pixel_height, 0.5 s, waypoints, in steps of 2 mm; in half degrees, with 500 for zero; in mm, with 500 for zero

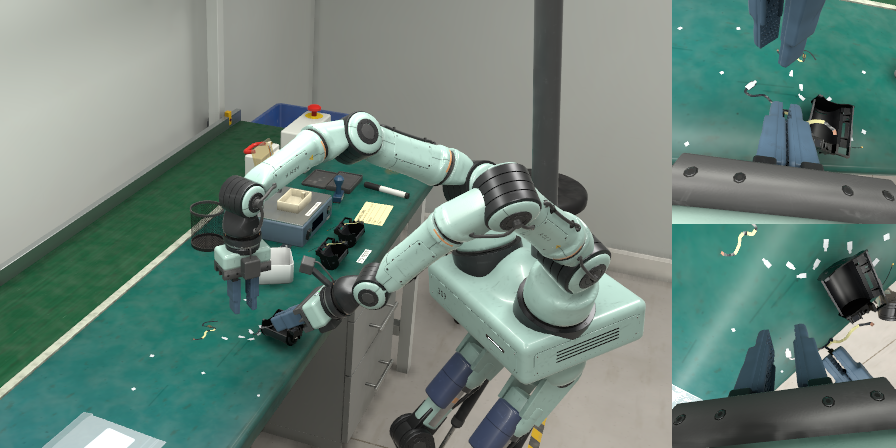R -141 898 1467, 0 100 1, 87 -1 48, 24. L -67 924 1451, -74 57 35, 43 0 91, 6. Camera 1774, 2 44 90, 100 -4 0

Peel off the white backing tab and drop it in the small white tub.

R243309432500500500495 L281319425500501500499
